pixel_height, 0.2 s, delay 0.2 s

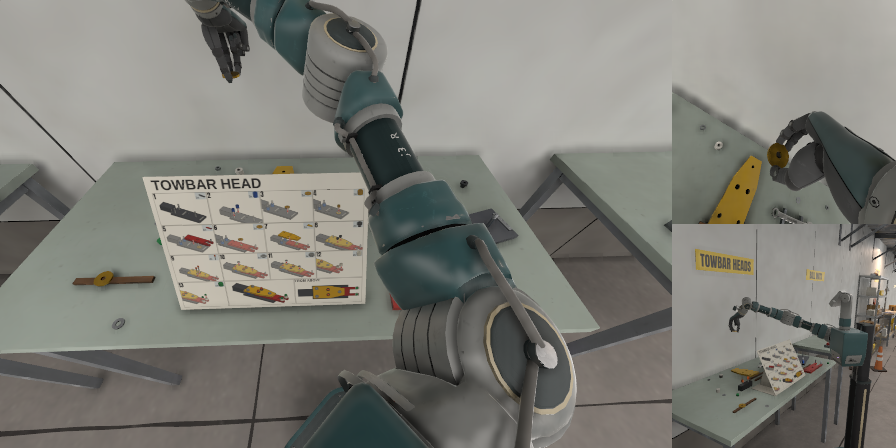R -247 209 642, 1 100 -1, -2 1 100, 30, tips 15 22 124, 24 68 126, 6 66 125, -11 43 56, -22 42 51. Base. Head -45 50. Camera 553, 0 77 64, 100 0 0

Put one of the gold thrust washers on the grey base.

R274072337500500500485t501517496i499491498m500492497r500500500l500500500 B500500500
